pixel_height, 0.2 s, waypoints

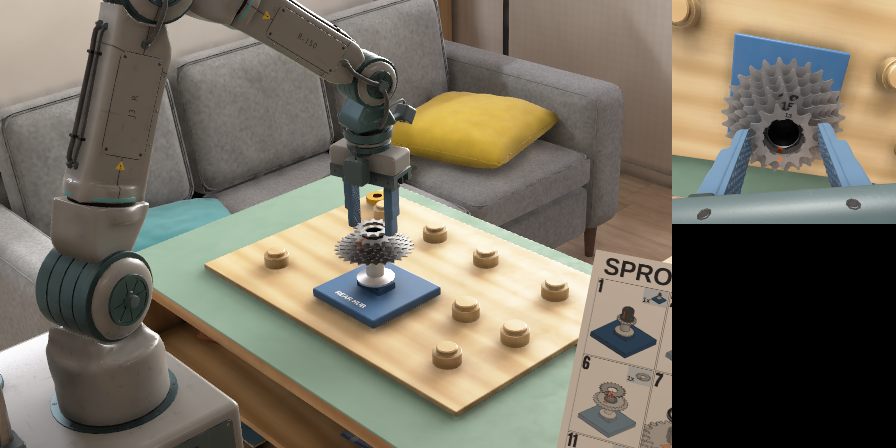R 10 711 1441, -1 100 0, 82 0 -58, 54. Base. Camera 850, -3 44 90, 100 6 0

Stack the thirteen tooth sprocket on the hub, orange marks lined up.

R372223137500500500490 B500500500
